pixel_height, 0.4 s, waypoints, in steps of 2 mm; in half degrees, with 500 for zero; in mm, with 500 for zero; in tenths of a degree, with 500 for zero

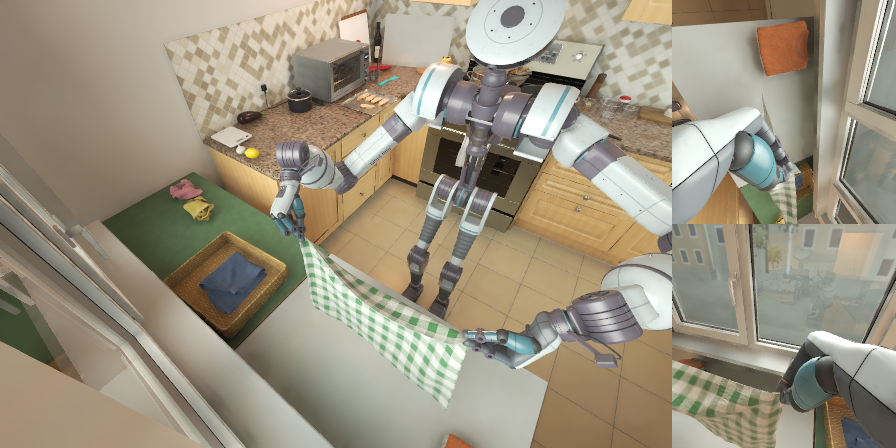R -132 668 610, 32 87 -37, -61 -10 -78, 0, tips 14 51 153, 26 60 154, 9 56 78. L 277 676 289, -97 5 22, -1 -99 16, 0, tips 15 -48 153, 28 -56 152, 9 -56 79. Base. Camera 1859, -3 71 70, 100 4 0

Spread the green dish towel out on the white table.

R298238590500500497500t510529488i505474487m500500500 L470341592496501497501t508485495i500509496m500500500 B500500500
